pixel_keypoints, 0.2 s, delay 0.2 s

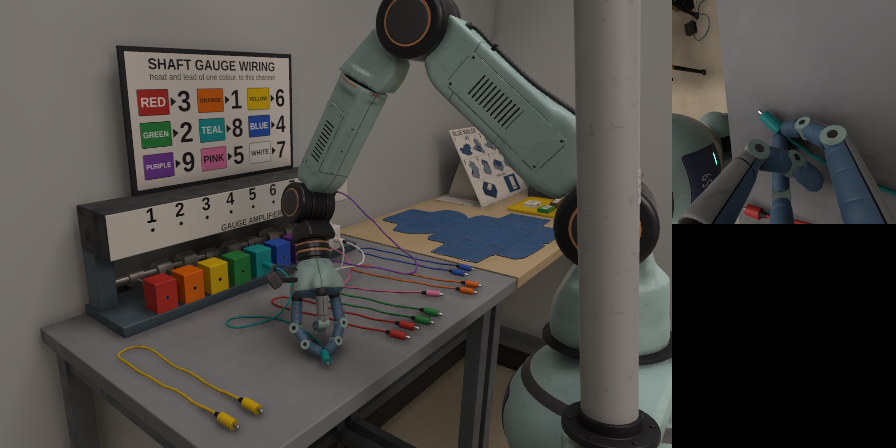R -21 207 856, 11 96 -24, -20 26 94, 14, tips 0 28 99, 9 0 142, -8 -1 142. Base. Camera 1295, 1 -96 -27

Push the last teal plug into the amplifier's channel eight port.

R478566498487671505484672490t500500501i487499493m515499492
